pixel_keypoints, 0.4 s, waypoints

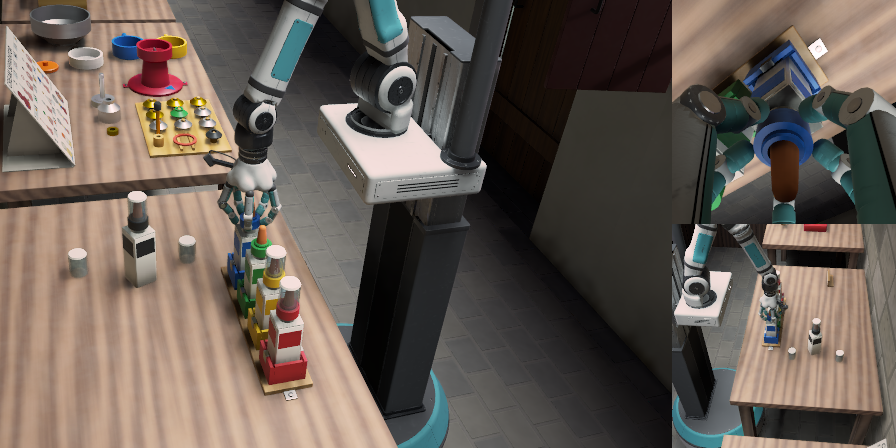R -189 -16 1596, -11 82 57, 94 -10 33, 47, tips 0 -31 147, 30 -10 147, 18 25 147, -19 26 147, -31 -10 146. Base. Camera 1093, 11 -82 -56

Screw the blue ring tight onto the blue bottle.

R416419501400488504427488497t500503500i493503500m498497499r502498500l505501500 B500500500
